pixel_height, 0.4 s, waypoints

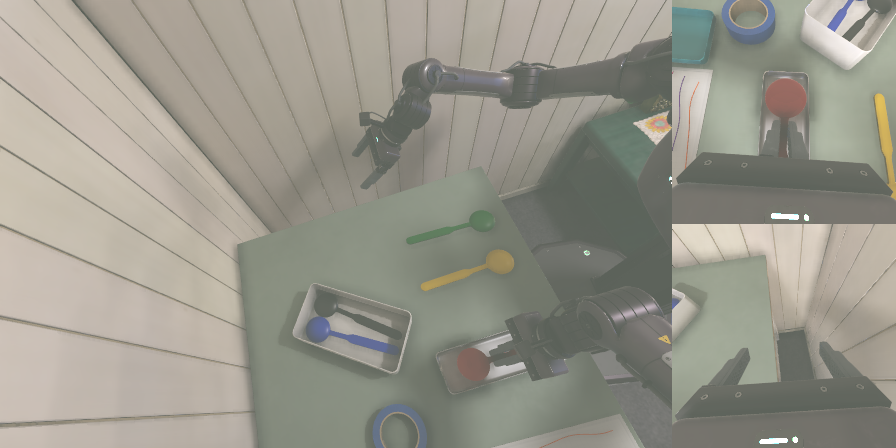R -87 747 556, -66 74 -12, -18 0 98, 100. L 174 811 84, -52 85 -11, -22 0 98, 11. Camera 879, -18 87 46, 98 20 0

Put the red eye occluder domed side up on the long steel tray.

R360167131 L491358059500500500489
